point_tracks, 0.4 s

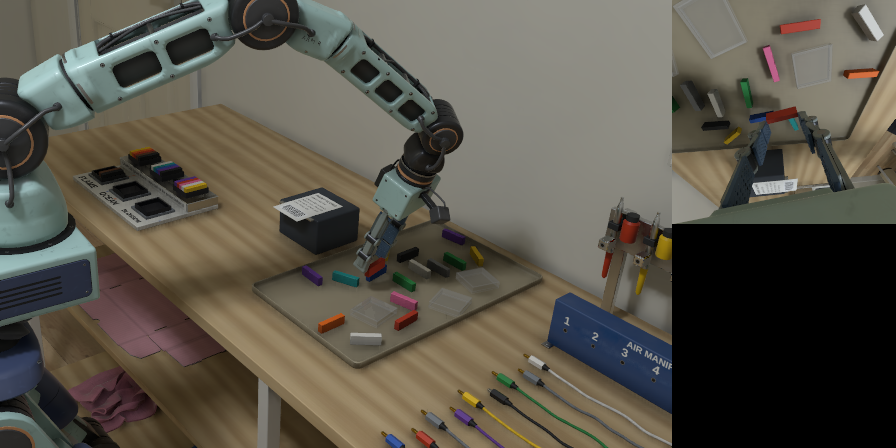R 67 52 1447, -33 72 61, -60 34 -73, 49. Base. Camera 1533, 6 -89 -45
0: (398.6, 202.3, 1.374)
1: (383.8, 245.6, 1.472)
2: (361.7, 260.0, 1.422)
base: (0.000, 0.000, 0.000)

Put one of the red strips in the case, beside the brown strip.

0: (365.2, 162.1, 1.387)
1: (352.1, 208.1, 1.483)
2: (330.0, 219.7, 1.437)
